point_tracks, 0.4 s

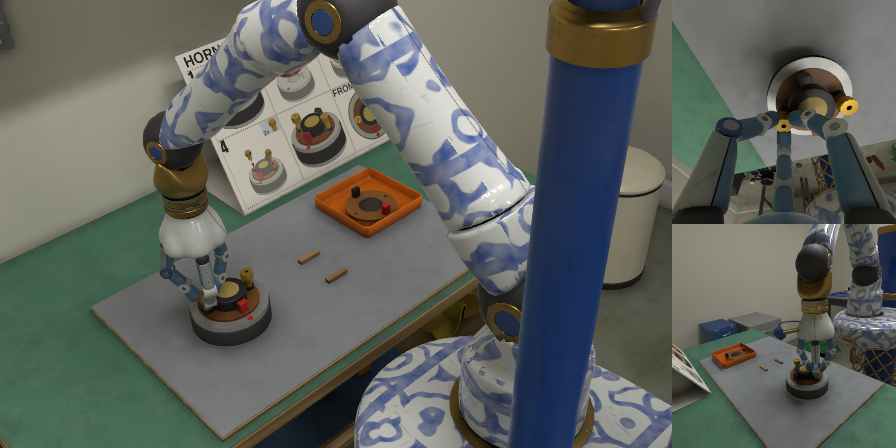R -188 98 1151, 6 81 58, 99 2 -12, 13, tips 0 -14 146, 12 7 146, -13 8 146. Base. Camera 834, -5 -81 -59
0: (189.7, 223.8, 1.081)
1: (192.4, 291.5, 1.153)
2: (214.8, 292.1, 1.149)
3: (0.000, -0.014, 0.146)
4: (0.012, 0.007, 0.146)
5: (-0.013, 0.008, 0.146)
base: (0.000, 0.000, 0.000)

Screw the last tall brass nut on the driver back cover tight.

0: (189.5, 224.0, 1.080)
1: (191.1, 294.3, 1.147)
2: (215.2, 289.7, 1.152)
3: (0.000, -0.015, 0.146)
4: (0.014, 0.008, 0.146)
5: (-0.014, 0.008, 0.147)
